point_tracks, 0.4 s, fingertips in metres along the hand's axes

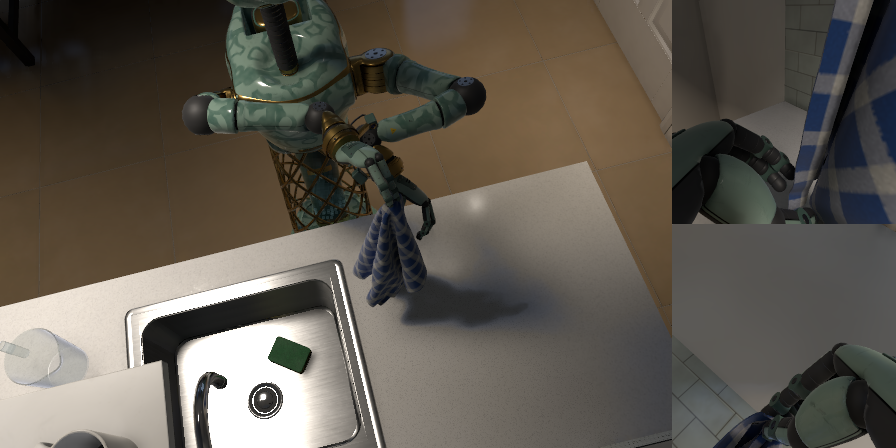R 90 -44 912, 53 85 7, 15 -1 -99, 0, tips 10 33 104, 18 40 105, 3 44 107. L 145 17 1115, -4 93 37, -98 -11 17, 26, tips 13 -20 104, 18 -58 105, 3 -59 105. Camera 2182, -11 -41 -91
0: (351.6, 131.4, 0.904)
1: (389.5, 196.0, 0.922)
2: (392.6, 195.3, 0.902)
3 thumb: (0.010, 0.033, 0.104)
4 index: (0.018, 0.040, 0.105)
5 middle: (0.003, 0.044, 0.107)
10: (414.3, 172.5, 1.071)
11: (397.2, 230.2, 1.119)
12: (420.6, 232.7, 1.111)
13 thumb: (0.013, -0.020, 0.104)
14 index: (0.018, -0.058, 0.105)
15 middle: (0.003, -0.059, 0.105)

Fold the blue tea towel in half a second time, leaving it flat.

0: (351.6, 130.7, 0.904)
1: (389.4, 195.3, 0.922)
2: (392.5, 194.6, 0.902)
3 thumb: (0.017, 0.066, 0.086)
4 index: (0.015, 0.019, 0.092)
5 middle: (0.004, 0.030, 0.099)
10: (414.4, 172.1, 1.071)
11: (397.3, 229.7, 1.119)
12: (420.8, 232.3, 1.111)
14 index: (0.018, -0.059, 0.105)
